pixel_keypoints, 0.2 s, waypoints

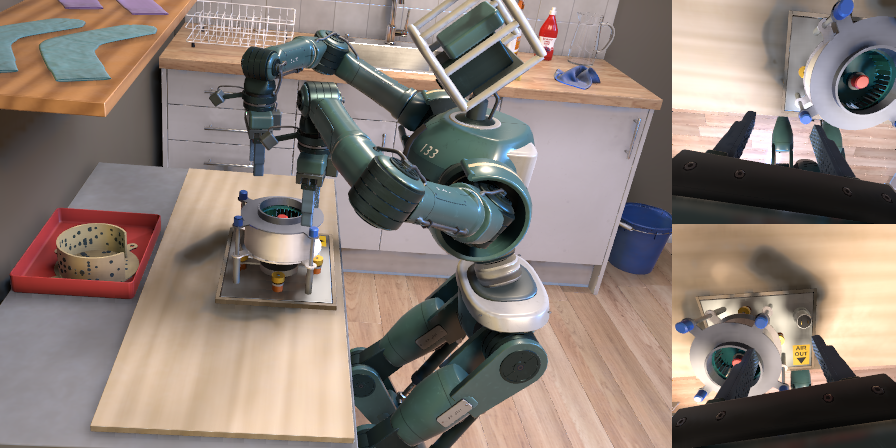R -166 -128 1489, -9 88 46, -20 -47 86, 69. L -47 -25 1307, -9 89 45, 11 -44 89, 69. Base. Camera 800, 9 -89 -45

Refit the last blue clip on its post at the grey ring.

R438311524436409513433376533 L470391463469463478463510450 B500500500
